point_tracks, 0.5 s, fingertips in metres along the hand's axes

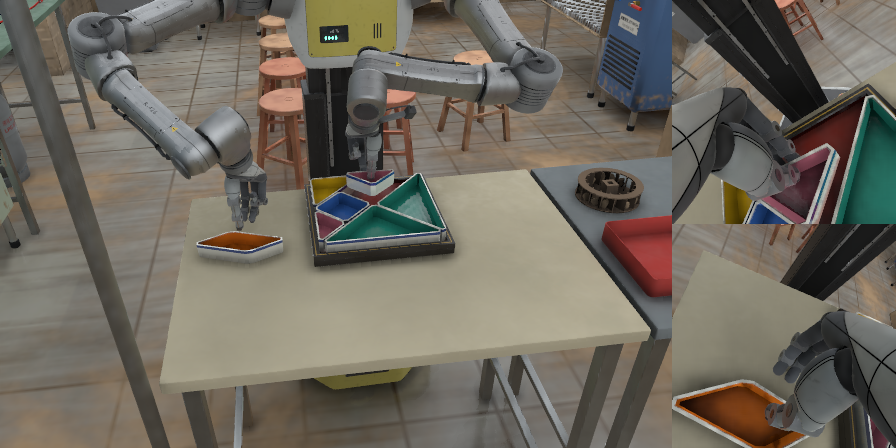R -193 -11 1233, -3 93 35, 26 -34 91, 32, tips 15 27 134, 25 75 135, 7 75 135, -10 44 71. L 75 -117 1326, 8 88 47, 16 46 -87, 0, tips 17 -40 134, 25 -55 136, 6 -57 135, -12 -46 60. Base. Camera 746, -4 -83 -56
0: (241.0, 162.1, 1.190)
1: (237.5, 222.1, 1.209)
2: (247.5, 213.9, 1.256)
3 thumb: (0.015, 0.027, 0.134)
4 index: (0.025, 0.075, 0.135)
5 middle: (0.007, 0.075, 0.135)
6 ring: (-0.010, 0.044, 0.071)
10: (365.4, 119.6, 1.269)
11: (369.4, 172.6, 1.317)
12: (367.5, 169.3, 1.335)
13 thumb: (0.017, -0.040, 0.134)
14 index: (0.025, -0.055, 0.136)
15 middle: (0.006, -0.057, 0.135)
16 ring: (-0.012, -0.046, 0.060)
base: (0.000, 0.000, 0.000)

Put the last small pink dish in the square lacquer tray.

3 thumb: (0.014, 0.027, 0.134)
10: (365.3, 133.4, 1.287)
11: (369.8, 185.1, 1.336)
12: (367.7, 181.6, 1.353)
13 thumb: (0.014, -0.053, 0.130)
14 index: (0.023, -0.048, 0.133)
15 middle: (0.006, -0.054, 0.133)
